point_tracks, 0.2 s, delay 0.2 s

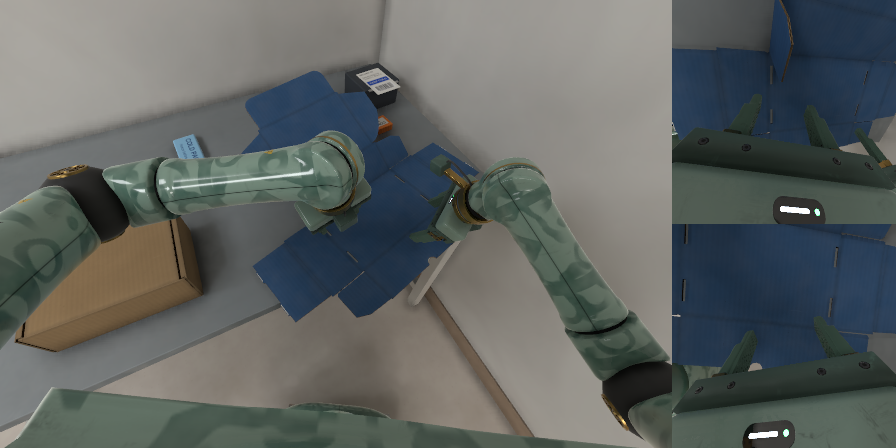R 184 -9 605, -29 17 94, 52 -80 31, 80. L 4 -11 553, 7 25 96, 84 -53 7, 60. Base. Camera 543, 0 -56 -83
0: (466.9, 204.9, 0.492)
1: (414.5, 238.3, 0.590)
2: (435.5, 199.5, 0.620)
10: (331.4, 194.9, 0.438)
11: (354.9, 205.8, 0.556)
12: (318.9, 228.4, 0.550)
base: (0.000, 0.000, 0.000)

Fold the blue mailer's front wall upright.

0: (482.0, 208.3, 0.491)
1: (434.3, 243.7, 0.593)
2: (438.0, 196.2, 0.613)
10: (364.1, 158.3, 0.483)
11: (375.6, 192.0, 0.599)
12: (341.7, 215.4, 0.566)
